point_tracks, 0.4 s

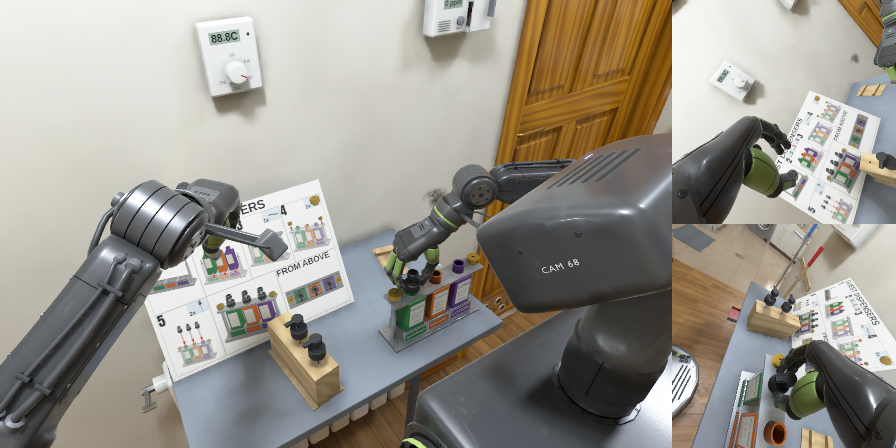R 152 115 823, 4 82 57, -99 12 -11, 24, tips 13 28 124, 24 67 125, 6 67 124, -10 41 57, -22 41 52. L -167 21 600, -18 53 83, -14 82 -55, 31, tips 15 -24 124, 24 -70 125, 6 -70 125, -10 -40 66, -21 -39 60. Base. Camera 1625, -4 -82 -58
0: (416.3, 231.9, 0.754)
1: (422.3, 279.3, 0.825)
2: (401.2, 282.3, 0.821)
3: (0.013, 0.028, 0.124)
4: (0.024, 0.067, 0.125)
5: (0.006, 0.067, 0.124)
6: (-0.010, 0.041, 0.057)
7: (-0.022, 0.041, 0.052)
10: (215.0, 187.8, 0.500)
11: (214.4, 252.5, 0.586)
12: (224.8, 222.8, 0.614)
13: (0.015, -0.024, 0.124)
14: (0.024, -0.070, 0.125)
15: (0.006, -0.070, 0.125)
16: (-0.010, -0.040, 0.066)
17: (-0.021, -0.039, 0.060)
base: (0.000, 0.000, 0.000)

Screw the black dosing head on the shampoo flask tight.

0: (416.4, 234.0, 0.754)
1: (419.0, 284.9, 0.817)
2: (405.1, 280.5, 0.829)
3: (0.018, 0.051, 0.116)
4: (0.022, 0.057, 0.122)
5: (0.006, 0.057, 0.121)
6: (-0.010, 0.042, 0.056)
7: (-0.021, 0.041, 0.051)
10: (214.9, 187.6, 0.501)
11: (214.3, 252.4, 0.586)
12: (224.8, 222.4, 0.615)
14: (0.023, -0.070, 0.125)
15: (0.006, -0.069, 0.125)
17: (-0.021, -0.040, 0.059)
